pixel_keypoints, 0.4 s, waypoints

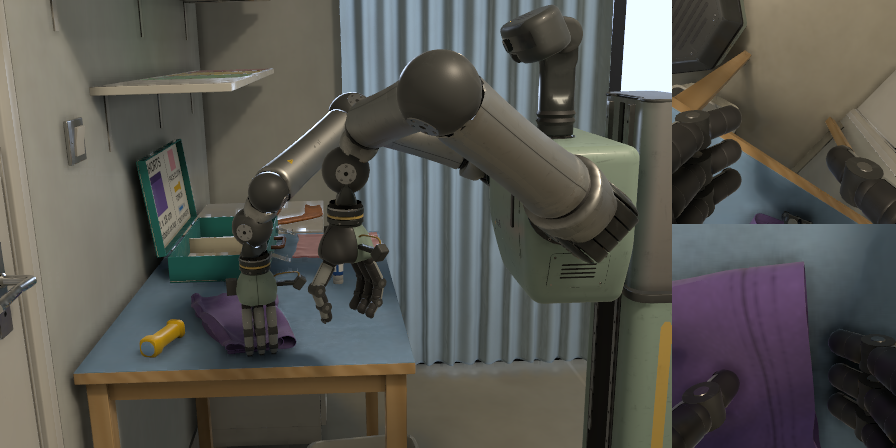R -150 227 1397, 3 95 30, 17 29 -94, 56, tips 0 -38 145, 23 36 147, 0 36 147, -23 36 146. L 15 141 1178, 0 97 24, -82 14 -56, 54, tips 0 37 145, 23 -35 147, 0 -35 147, -23 -35 147. Base. Camera 1352, -3 -97 -24

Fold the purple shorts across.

R420588503423662495425680509t500517497i500491498m500491498r500492498 L508521500491631501524617499t500500500i500500500m500500500r500500500 B500500500
